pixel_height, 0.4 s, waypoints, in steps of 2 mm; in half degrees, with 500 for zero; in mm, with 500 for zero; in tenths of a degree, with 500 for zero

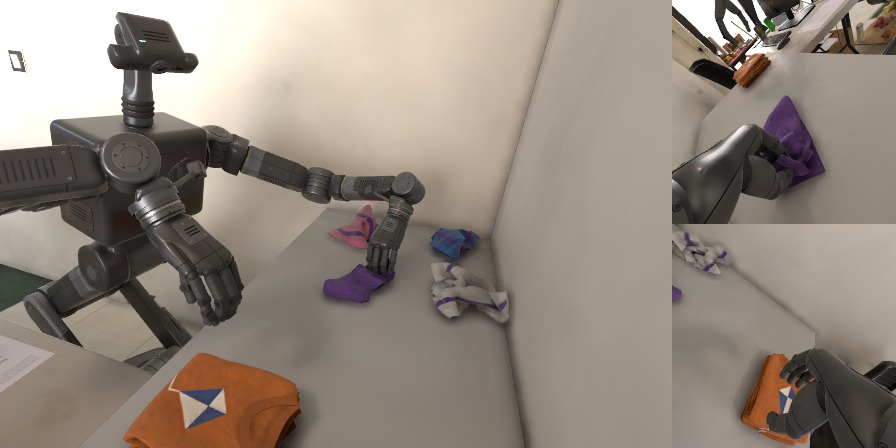R -160 341 454, 0 100 0, 93 0 -38, 50, tips 15 14 124, 21 79 125, 4 79 125, -12 79 122, -28 81 110. L 151 474 836, 0 100 0, 53 0 85, 0, tips 16 -43 122, 21 -58 125, 4 -57 124, -12 -55 122, -28 -57 110. Base. Camera 1304, 4 40 92, 100 -9 0

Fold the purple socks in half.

R208301481500500500499t500499500m500500500r500499500l500500500 L376264417501500500501t500491496i500508498m500503499r500502500l500501500 B500500500
